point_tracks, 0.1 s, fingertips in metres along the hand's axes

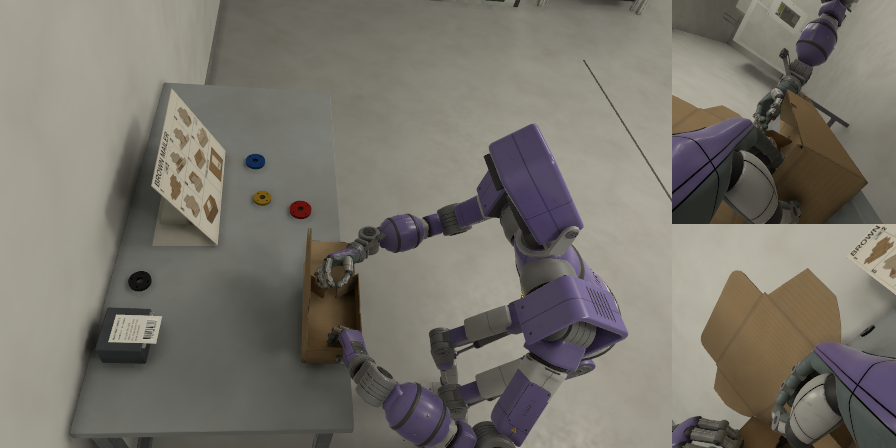R 2 171 1405, -5 80 -59, -91 -28 -30, 7, tips 20 44 118, 21 62 123, 5 71 124, -8 84 121. L 8 326 1311, -48 34 81, -1 92 -39, 28, tips 15 -27 124, 21 -70 125, 4 -70 125, -13 -67 121. Base. Camera 2054, 11 -63 -77
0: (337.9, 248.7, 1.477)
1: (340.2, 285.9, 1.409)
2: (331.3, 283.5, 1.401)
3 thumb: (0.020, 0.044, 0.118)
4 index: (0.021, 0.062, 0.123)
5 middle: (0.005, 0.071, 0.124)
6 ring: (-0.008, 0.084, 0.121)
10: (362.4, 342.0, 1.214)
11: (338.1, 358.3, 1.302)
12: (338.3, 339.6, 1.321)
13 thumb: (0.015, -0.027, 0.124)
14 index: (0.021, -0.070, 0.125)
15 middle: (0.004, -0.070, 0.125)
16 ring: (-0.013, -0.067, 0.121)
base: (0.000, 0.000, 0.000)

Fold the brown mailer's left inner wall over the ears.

0: (336.8, 250.4, 1.486)
1: (343.1, 287.9, 1.419)
2: (326.5, 283.9, 1.406)
3 thumb: (0.016, 0.026, 0.123)
4 index: (0.021, 0.072, 0.125)
5 middle: (0.004, 0.076, 0.125)
6 ring: (-0.012, 0.079, 0.122)
10: (361.5, 336.6, 1.227)
11: (337.7, 358.2, 1.306)
12: (337.6, 343.0, 1.327)
13 thumb: (0.016, -0.033, 0.123)
14 index: (0.021, -0.065, 0.125)
15 middle: (0.004, -0.068, 0.125)
16 ring: (-0.013, -0.064, 0.121)
